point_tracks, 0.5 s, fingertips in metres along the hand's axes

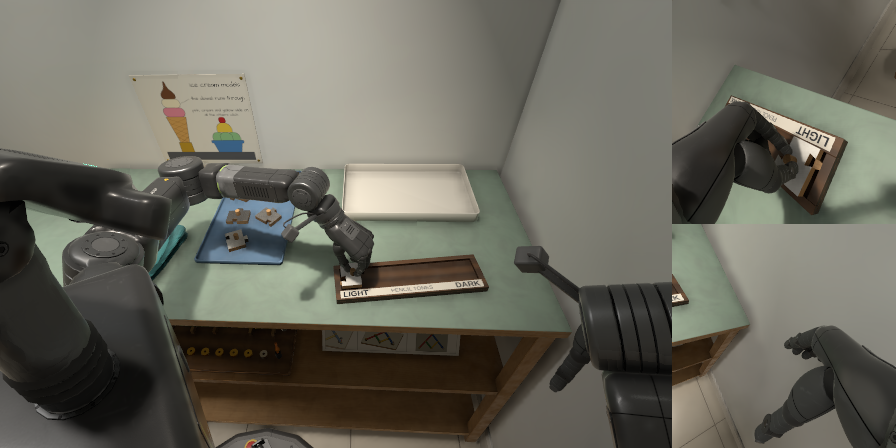R 326 175 464, 3 73 69, 85 -38 37, 96, tips 15 -12 123, 21 106 124, 4 106 125, -13 107 122, -28 104 102. L 40 106 815, 6 68 73, -86 -33 39, 3, tips 15 -33 124, 16 -56 126, 6 -45 65, -10 -42 59, -22 -41 53. Base. Camera 693, -3 -73 -69
0: (635.4, 304.5, 0.382)
1: (557.8, 381.3, 0.443)
2: (610.2, 334.7, 0.485)
3 thumb: (0.015, -0.012, 0.123)
4 index: (0.021, 0.106, 0.124)
5 middle: (0.004, 0.106, 0.125)
6 ring: (-0.013, 0.107, 0.122)
7 little: (-0.028, 0.104, 0.102)
10: (350.8, 234.7, 0.728)
11: (348.0, 267.3, 0.820)
12: (356.7, 271.1, 0.811)
13 thumb: (0.015, -0.033, 0.124)
14 index: (0.016, -0.056, 0.126)
15 middle: (0.006, -0.045, 0.065)
16 ring: (-0.010, -0.042, 0.059)
17 little: (-0.022, -0.041, 0.053)
base: (0.000, 0.000, 0.000)

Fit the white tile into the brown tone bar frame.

0: (635.2, 304.4, 0.382)
1: (557.6, 381.2, 0.443)
2: (610.0, 334.6, 0.485)
10: (350.5, 236.1, 0.733)
11: (348.1, 269.0, 0.824)
12: (355.8, 272.2, 0.816)
13 thumb: (0.016, -0.040, 0.122)
14 index: (0.017, -0.049, 0.124)
16 ring: (-0.011, -0.042, 0.059)
17 little: (-0.021, -0.040, 0.053)
